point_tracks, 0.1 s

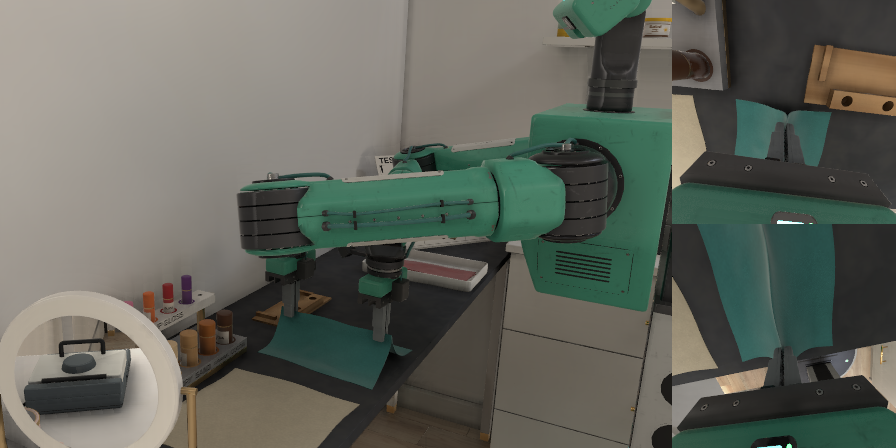R 83 205 1186, -4 96 26, 51 -21 84, 3. L -91 173 1284, -3 96 27, 52 -22 83, 3. Base. Camera 567, 3 -97 -26
0: (383.2, 271.8, 1.155)
1: (376.6, 334.5, 1.177)
2: (382.1, 330.3, 1.196)
10: (290.4, 252.1, 1.252)
11: (293.2, 306.7, 1.293)
12: (286.7, 310.3, 1.275)
base: (0.000, 0.000, 0.000)

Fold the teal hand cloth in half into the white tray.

0: (383.7, 256.6, 1.147)
1: (377.0, 320.2, 1.168)
2: (383.0, 315.8, 1.189)
10: (290.4, 238.1, 1.244)
11: (293.4, 293.3, 1.286)
12: (286.5, 297.0, 1.266)
